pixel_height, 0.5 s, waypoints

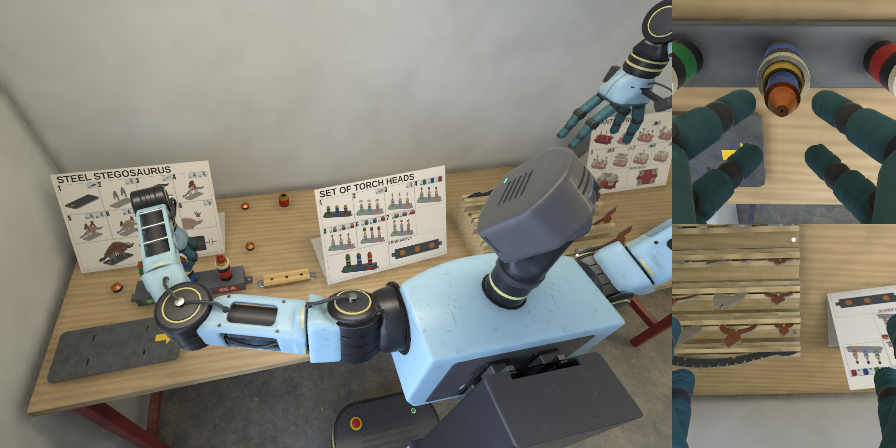R 567 390 638, 0 100 0, -98 0 -20, 112, tips 19 -66 131, 19 66 131, -19 66 131, -19 -66 131. L -376 768 549, 0 100 0, 98 0 21, 30, tips 19 23 131, 19 -24 131, -19 -21 131, -19 21 130. Base. Camera 922, 3 74 68, 100 -5 0

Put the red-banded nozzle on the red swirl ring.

R595134532500500500500 L180255184500500500504t500502500i500498500m500496500r500504500 B500500500
